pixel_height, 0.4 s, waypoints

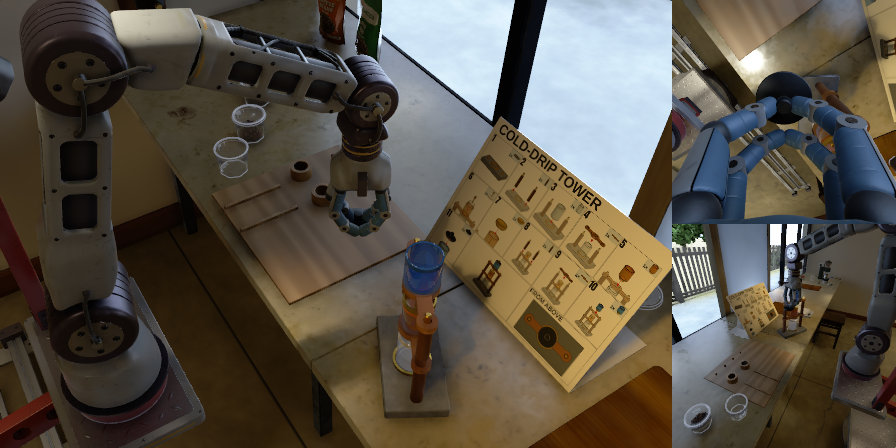R 33 822 817, -2 100 -1, 100 2 2, 10, tips 18 -12 146, 18 13 146, -18 6 143, -18 -5 143. Base. Camera 1089, 0 71 70, 100 0 0

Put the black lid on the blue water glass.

R404221347498500500490t500516492i500475488m500484491r500516492 B500500500
